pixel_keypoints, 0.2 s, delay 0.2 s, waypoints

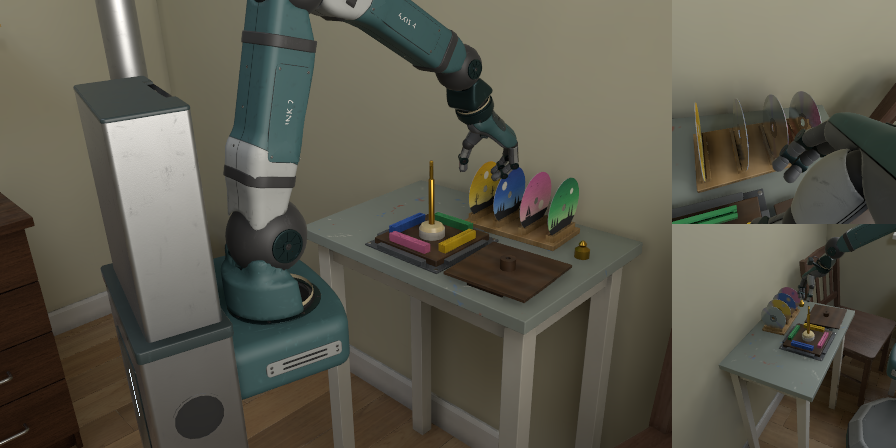R 275 -105 1223, -18 69 70, 98 17 9, 47, tips 15 15 125, 24 77 126, 6 76 126. Base. Camera 565, -6 -92 -39

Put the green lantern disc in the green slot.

R734316490687380496706399486t500513500i500488500m500489500 B500500500
